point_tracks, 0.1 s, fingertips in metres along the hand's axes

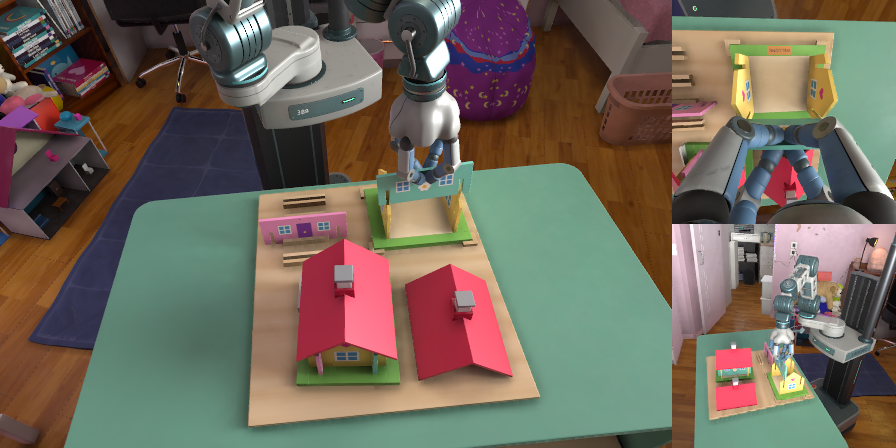R 150 -88 727, 15 64 76, 75 43 -51, 6, tips 0 -12 155, 12 0 155, 0 13 155, -13 0 155. Camera 683, -5 -64 -77
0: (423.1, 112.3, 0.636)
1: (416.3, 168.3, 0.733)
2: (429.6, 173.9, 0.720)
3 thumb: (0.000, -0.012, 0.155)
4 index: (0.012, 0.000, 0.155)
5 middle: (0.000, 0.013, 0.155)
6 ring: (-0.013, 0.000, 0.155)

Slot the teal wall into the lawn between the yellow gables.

0: (421.9, 120.8, 0.648)
1: (417.0, 175.4, 0.743)
2: (426.9, 179.7, 0.733)
3 thumb: (0.000, 0.012, 0.138)
4 index: (-0.024, -0.002, 0.126)
5 middle: (0.000, -0.024, 0.125)
6 ring: (0.023, -0.002, 0.125)
